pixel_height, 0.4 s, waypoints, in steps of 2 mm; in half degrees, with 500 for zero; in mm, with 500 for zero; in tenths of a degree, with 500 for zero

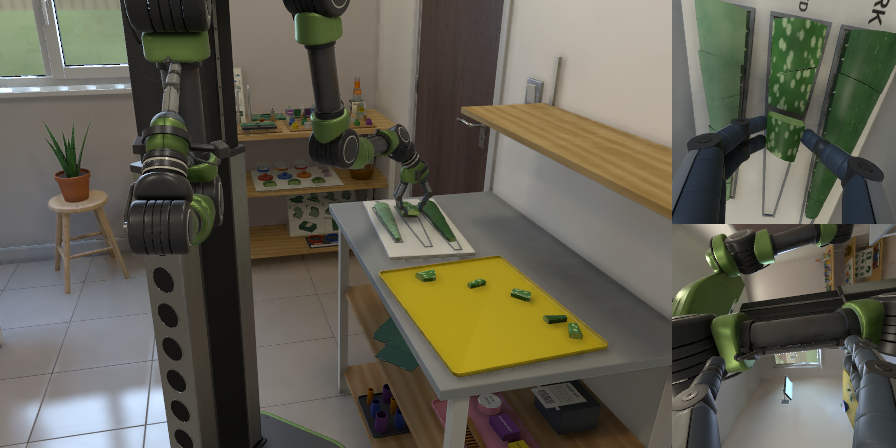R -249 205 917, -10 -14 98, -6 99 14, 126, tips 0 -75 146, 12 74 147, -12 74 147. L 243 675 1721, 0 100 0, 98 0 18, 35, tips 0 26 145, 12 -25 146, -12 -26 146. Base. Camera 1530, 0 39 92, 100 0 0

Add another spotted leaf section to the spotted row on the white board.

R178115663 L411211419500496500485t500496499i500504500m500503499 B500500500
